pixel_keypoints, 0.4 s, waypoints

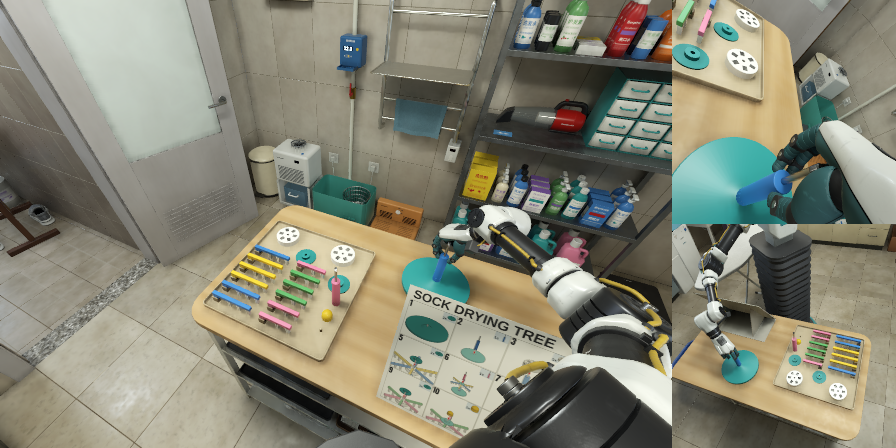R 319 96 864, 1 74 67, -63 -52 58, 17, tips 15 32 124, 24 64 125, 6 64 124, -10 40 62, -21 40 56. Base. Head -30 42. Camera 790, 0 -74 -67

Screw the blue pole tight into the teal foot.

R618503499609551502605543496t503518494i499491497m500492497r500501495l500500497 B500500500
